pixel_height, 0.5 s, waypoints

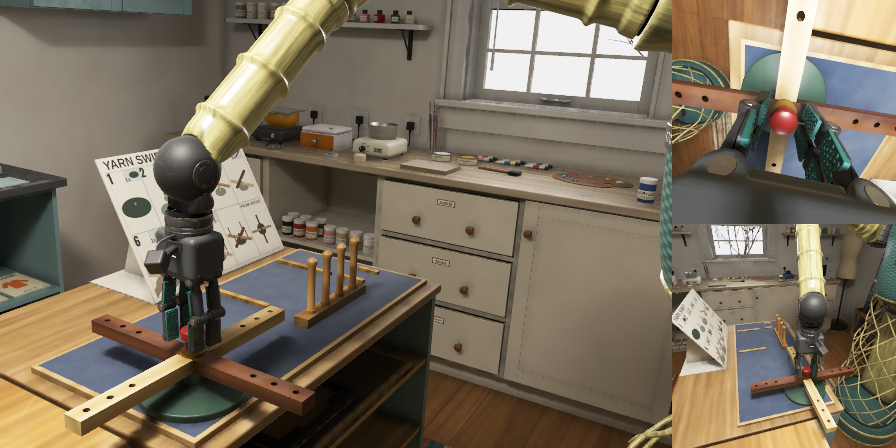R -186 413 845, 0 100 1, -77 0 63, 43. Base. Camera 525, 1 28 96, 100 -4 0

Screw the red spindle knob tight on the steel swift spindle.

R191330112500382500500 B500500500
